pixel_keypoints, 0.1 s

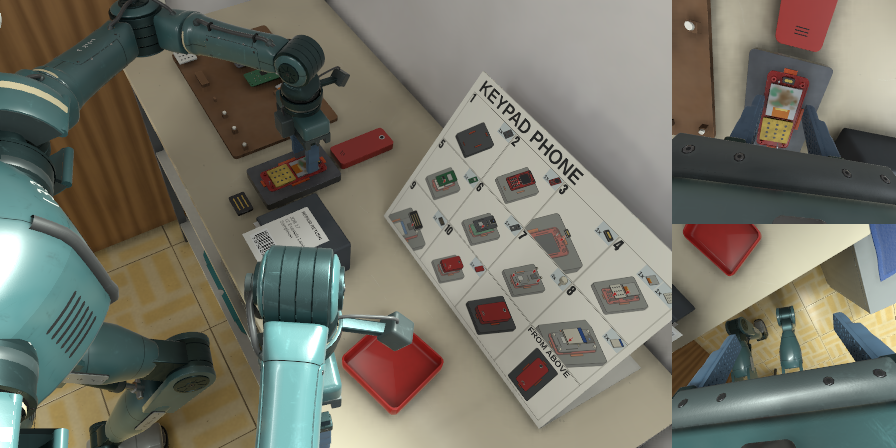R -29 174 646, 0 60 80, 21 78 -58, 110. L -56 -123 1082, 0 60 80, 48 70 -52, 46. Base. Camera 841, 0 -60 -80

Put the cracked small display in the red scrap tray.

L465329507476421507460386506
